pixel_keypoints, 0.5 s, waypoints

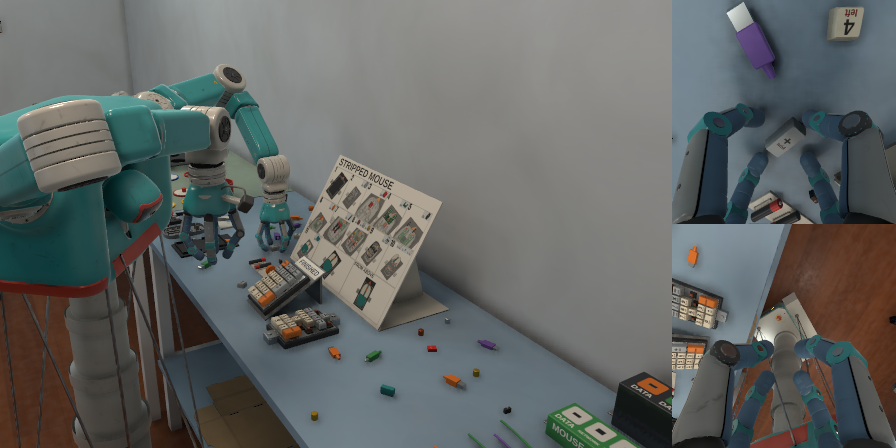R -207 48 1073, 0 93 36, -99 4 -11, 29, tips 0 -21 123, 22 0 123, 0 21 123, -21 0 123. L -163 56 1729, 0 93 36, 83 -20 53, 48, tips 0 30 123, 31 0 123, 0 -31 123, -31 0 123. Base. Camera 702, 1 -93 -37

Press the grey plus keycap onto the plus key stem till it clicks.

R372440500t500500500i500500500m500501500r500500500 L438467500448526497432532502t500491500i491500500m500507500r509500500 B500500500
